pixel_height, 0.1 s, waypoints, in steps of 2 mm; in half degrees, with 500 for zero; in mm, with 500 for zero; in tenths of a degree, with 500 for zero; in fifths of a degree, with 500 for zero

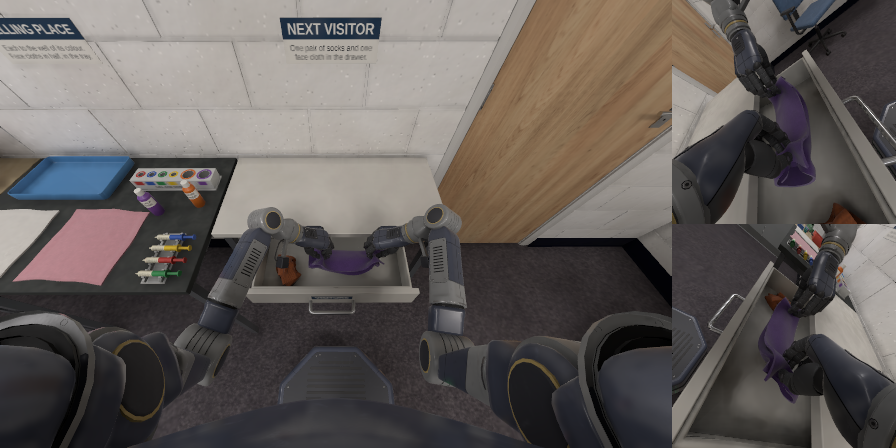R 143 661 335, -3 100 0, -98 -3 17, 7, tips 15 54 120, 21 76 125, 4 74 125, -13 71 121, -27 73 109. L -51 660 335, 4 100 1, -98 4 -18, 4, tips 14 -41 123, 21 -61 125, 3 -60 126, -12 -54 121, -28 -56 109. Base. Head 0 55. Camera 1459, 0 82 57, 100 0 0

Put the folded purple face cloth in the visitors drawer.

R375265364501500505493t504518489i500485498m500492498r500500500l500500500 L319265364500502501496t504475487i499516493m501511495r500500500l500499500 B500500500 E498499
